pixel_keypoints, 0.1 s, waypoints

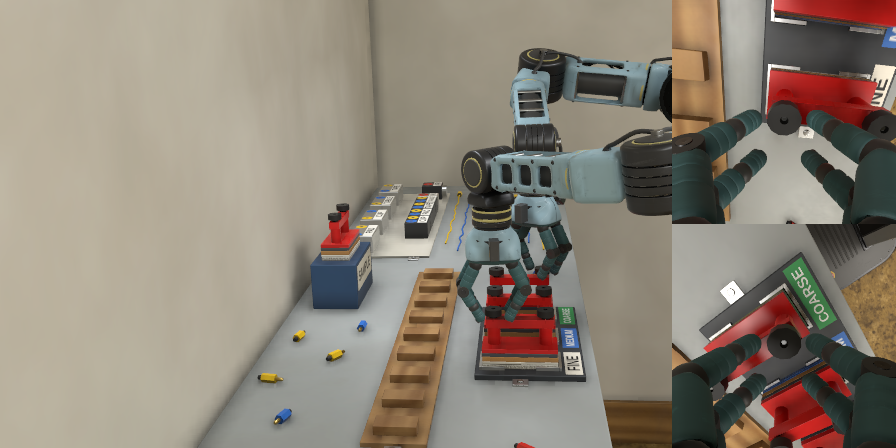R 352 76 1659, 7 97 24, 71 12 -70, 34, tips 18 -25 131, 19 25 131, -19 23 131, -19 -23 131. L 245 133 1460, 6 97 24, 99 -4 -11, 33, tips 19 25 131, 19 -25 131, -19 -22 130, -19 23 130. Base. Camera 596, -6 -97 -24

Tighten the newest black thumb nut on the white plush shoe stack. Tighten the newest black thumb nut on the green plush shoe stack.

R706464496693565485720563508t500500501i500500500m500501500r500499500 L662512503674617516654630491t500500500i500500500m500498501r500501500 B500501500
